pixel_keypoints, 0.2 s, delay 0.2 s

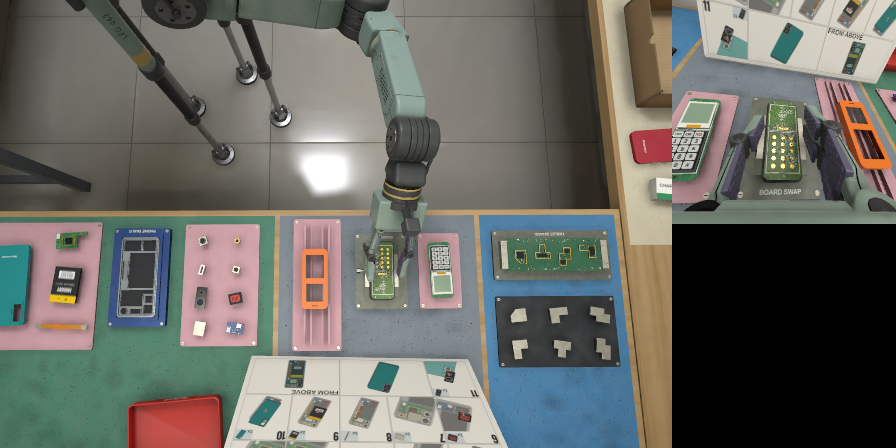R 94 82 718, -11 88 46, -98 -3 -17, 50. Base. Camera 775, 0 -14 -99

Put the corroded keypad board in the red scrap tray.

R559479515
